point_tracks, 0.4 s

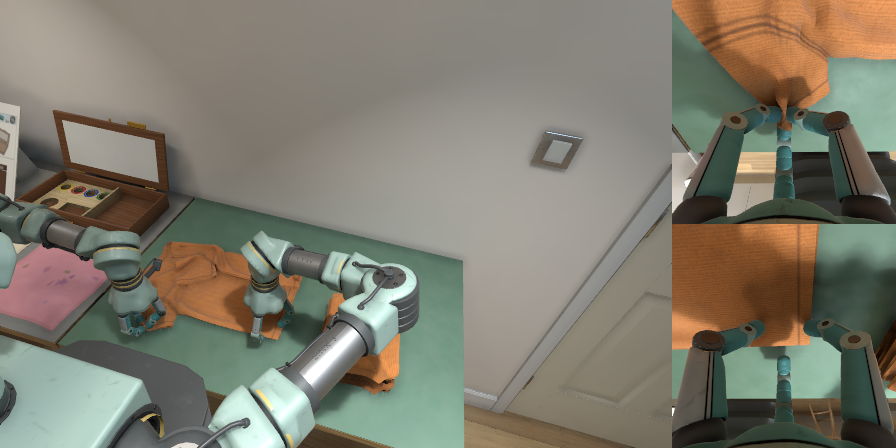R -167 242 928, -9 77 64, 71 50 -50, 51, tips 0 -33 147, 29 17 147, -29 16 147. L -449 236 904, -10 77 63, 96 -10 26, 4, tips 0 10 144, 8 -5 143, -9 -5 144. Base. Camera 819, 10 -77 -63
0: (264.4, 291.2, 0.852)
1: (256.5, 314.8, 0.946)
2: (274.8, 333.4, 0.911)
3: (0.000, -0.033, 0.147)
4: (0.029, 0.017, 0.147)
5: (-0.029, 0.016, 0.147)
10: (130.6, 289.9, 0.828)
11: (148.3, 323.1, 0.907)
12: (137.3, 324.7, 0.901)
13: (0.000, 0.010, 0.144)
14: (0.008, -0.005, 0.143)
15: (-0.009, -0.005, 0.144)
base: (0.000, 0.000, 0.000)

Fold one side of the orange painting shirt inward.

0: (264.6, 295.0, 0.858)
1: (256.8, 318.0, 0.952)
2: (275.0, 336.7, 0.916)
5: (-0.028, 0.016, 0.147)
10: (130.5, 289.8, 0.828)
11: (147.4, 323.2, 0.906)
12: (138.0, 324.6, 0.901)
13: (0.000, 0.000, 0.139)
14: (-0.005, 0.003, 0.135)
15: (0.005, 0.003, 0.135)
